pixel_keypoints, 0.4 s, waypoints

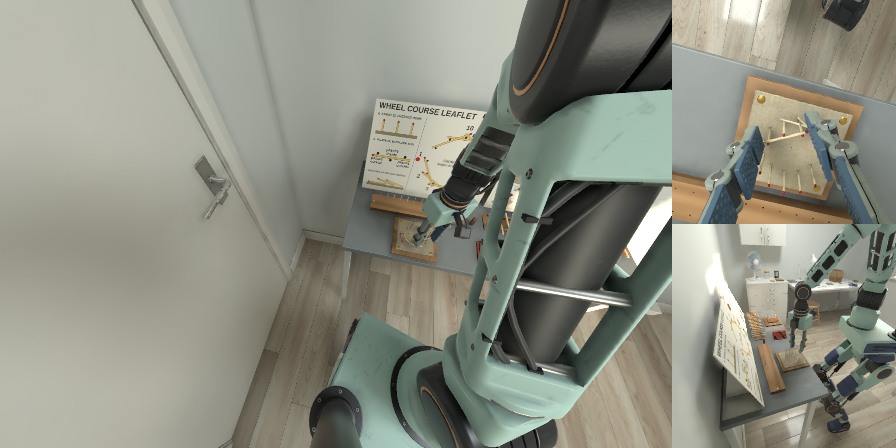R 267 42 658, 0 55 84, -96 25 -16, 46. Camera 649, 0 -54 -84

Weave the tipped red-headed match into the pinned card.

R602491531595521525578528528
